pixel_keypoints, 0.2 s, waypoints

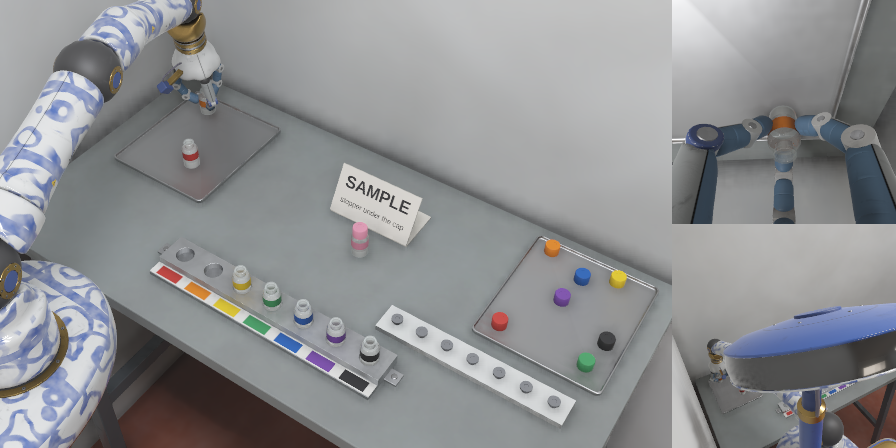R -259 -252 1758, 6 55 84, -45 -73 51, 25, tips 0 -20 145, 18 10 145, -18 10 145. Base. Camera 1134, 0 -69 -72

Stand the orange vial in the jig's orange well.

R358244497372314499367300495t500511495i485492492m514492493
